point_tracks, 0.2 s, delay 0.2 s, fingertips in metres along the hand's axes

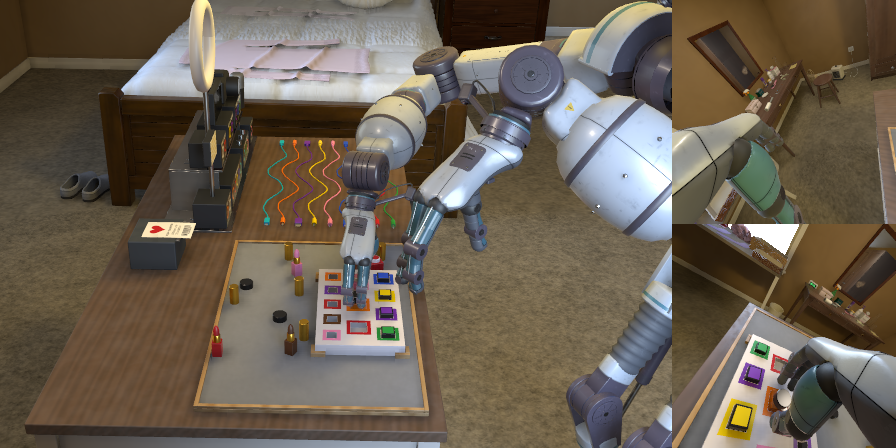R 48 140 1682, -3 88 47, -25 45 -86, 45, tips 21 25 154, 34 90 155, 9 90 155. L 146 44 1078, -1 89 46, 74 -30 60, 119, tips 22 14 152, 30 -130 154, 6 -130 154. Camera 962, 2 -89 -46
0: (360.5, 239.6, 1.626)
1: (361.6, 281.8, 1.710)
2: (354.7, 297.9, 1.654)
3 thumb: (0.021, 0.025, 0.154)
4 index: (0.034, 0.090, 0.155)
5 middle: (0.009, 0.090, 0.155)
10: (451.2, 173.7, 1.023)
11: (477.0, 239.7, 1.120)
12: (408.4, 273.1, 1.036)
13 thumb: (0.022, 0.014, 0.152)
14 index: (0.030, -0.130, 0.154)
15 middle: (0.006, -0.130, 0.154)

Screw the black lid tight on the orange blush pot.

0: (359.4, 239.3, 1.626)
1: (352.4, 282.1, 1.708)
2: (363.2, 297.6, 1.655)
3 thumb: (0.021, 0.026, 0.153)
10: (451.2, 174.0, 1.023)
11: (477.0, 239.9, 1.120)
12: (408.4, 273.4, 1.036)
